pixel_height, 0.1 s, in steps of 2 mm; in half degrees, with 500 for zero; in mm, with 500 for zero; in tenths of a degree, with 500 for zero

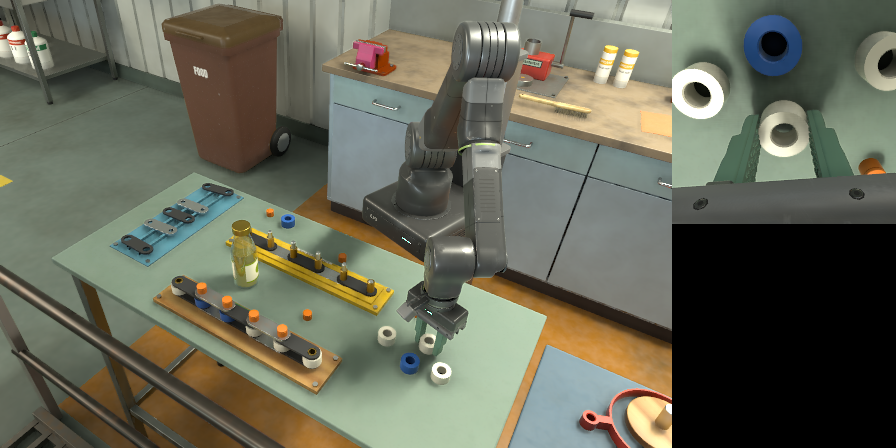R 211 803 671, 0 100 1, -68 -1 73, 34. Base. Camera 1689, 2 61 80, 100 -3 0

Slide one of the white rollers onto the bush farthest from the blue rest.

R426327459500504500490 B500500500
